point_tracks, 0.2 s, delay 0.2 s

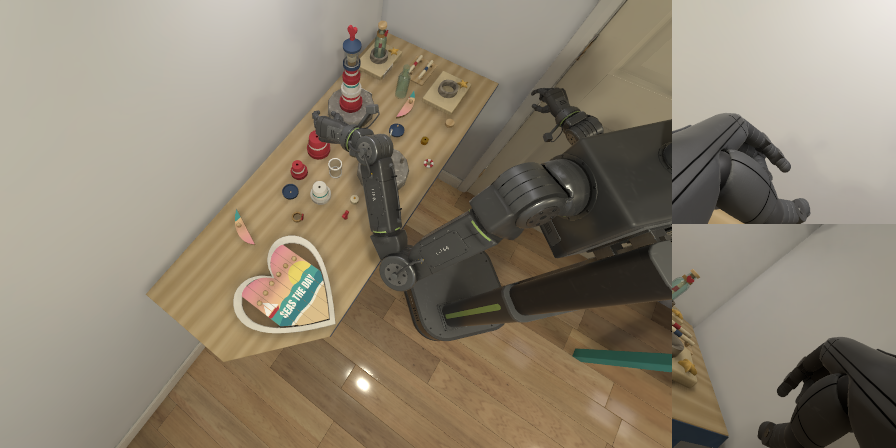R 670 -419 1019, -14 -40 91, -34 -84 -42, 16, tips 13 20 104, 13 59 105, 6 37 62, -8 34 55, -18 33 50. L -27 -295 807, -12 -65 75, 99 0 15, 16, tips 13 -19 104, 13 -60 105, 5 -36 62, -8 -34 56, -18 -33 50. Base. Camera 1792, -3 -35 -94
0: (562.9, 99.7, 0.910)
1: (533.8, 104.1, 1.026)
2: (533.2, 93.3, 1.011)
3: (0.013, 0.020, 0.104)
4: (0.013, 0.059, 0.105)
5: (0.006, 0.037, 0.062)
6: (-0.008, 0.034, 0.055)
7: (-0.018, 0.033, 0.050)
10: (329.4, 131.6, 0.716)
11: (331.5, 113.1, 0.809)
12: (318.0, 112.4, 0.804)
13: (0.013, -0.019, 0.104)
14: (0.013, -0.060, 0.105)
15: (0.005, -0.036, 0.062)
16: (-0.008, -0.034, 0.056)
17: (-0.018, -0.033, 0.050)
base: (0.000, 0.000, 0.000)

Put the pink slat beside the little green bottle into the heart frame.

0: (562.9, 99.8, 0.910)
1: (533.8, 104.1, 1.027)
2: (533.2, 93.3, 1.011)
3: (0.013, 0.019, 0.104)
5: (0.006, 0.037, 0.063)
7: (-0.018, 0.033, 0.051)
10: (355.1, 101.4, 0.753)
11: (360.9, 89.3, 0.848)
12: (348.2, 87.0, 0.845)
13: (0.012, -0.019, 0.104)
15: (0.005, -0.036, 0.063)
